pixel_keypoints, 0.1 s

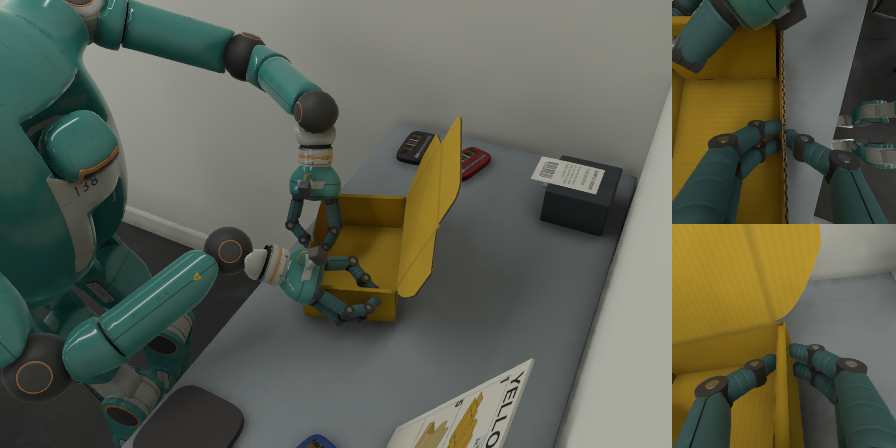R 54 116 924, 92 32 24, -13 80 -58, 10, tips 0 -14 142, 12 12 143, -12 15 143. L -38 40 1031, -2 97 25, -97 -8 23, 0, tips 0 6 143, 12 -9 145, -12 -8 145. Base. Camera 759, -8 -74 -67

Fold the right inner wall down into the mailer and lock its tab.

R467581502537608499536625505t500508497i500496499m500494499 L478436504471534505482536505t500481489i500517492m500517492 B500500500
